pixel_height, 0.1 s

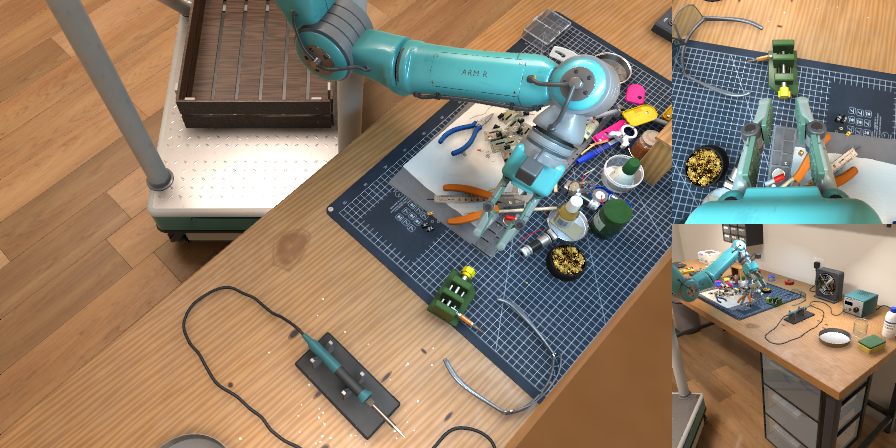R 220 768 373, -42 72 -56, -83 -5 56, 24. Camera 858, -1 89 45, 100 1 0

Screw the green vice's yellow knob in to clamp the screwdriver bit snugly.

R489245070510501514500
